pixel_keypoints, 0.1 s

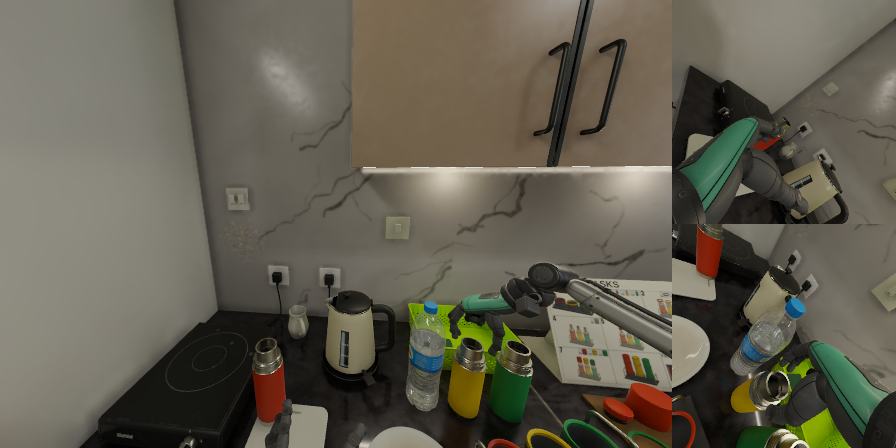R 324 274 528, 0 97 23, -67 -17 73, 60, tips 15 9 124, 24 84 126, 6 84 125, -10 40 66, -21 39 59. L -22 298 338, 27 -22 94, 96 5 -26, 96, tips 15 12 123, 21 -106 124, 4 -106 125, -13 -107 122, -28 -104 102. Base. Head 6 11. Camera 597, 0 -97 -23

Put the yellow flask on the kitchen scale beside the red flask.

R642612507649691521621670495t500509500i500496500m500496499r500500499l500500500 L446911500t500500500i500500500m500500500
